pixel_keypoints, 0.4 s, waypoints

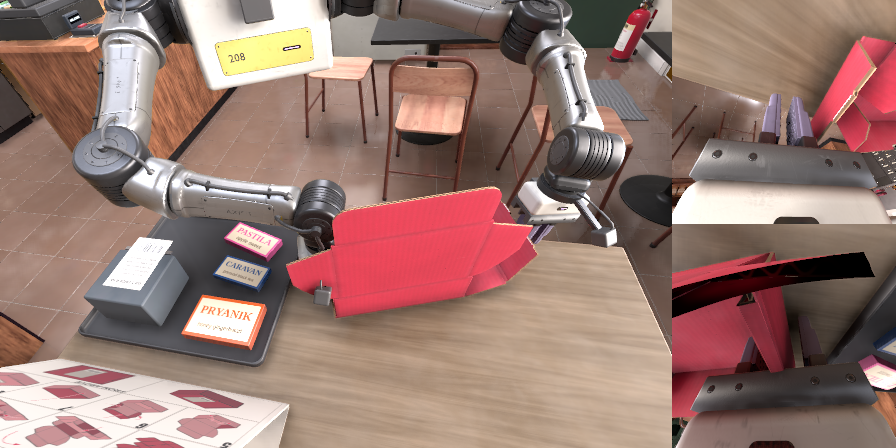R -9 99 655, 9 69 72, -99 17 -4, 35. L 357 16 646, -9 70 71, -98 4 -17, 12. Camera 1434, -8 -69 -72

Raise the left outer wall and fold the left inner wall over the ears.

R488522512509579511480586511 L713442508672517507687516506
